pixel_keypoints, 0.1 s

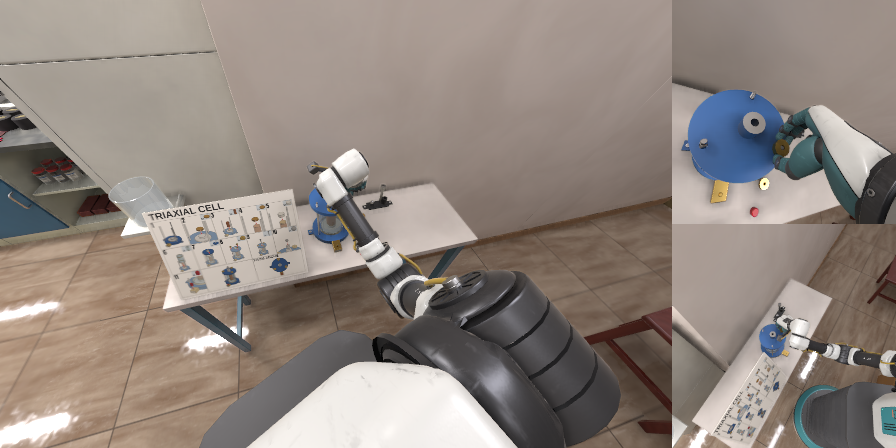R 41 -90 754, 0 64 77, 18 -76 63, 20, tips 14 29 124, 24 64 125, 6 64 125, -10 40 61, -21 40 55. Base. Head -35 50. Camera 714, 0 -64 -77

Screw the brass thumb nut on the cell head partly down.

R512413499508462506513455492t500499500i500501500m500501500r500500502l500500502 B500500500
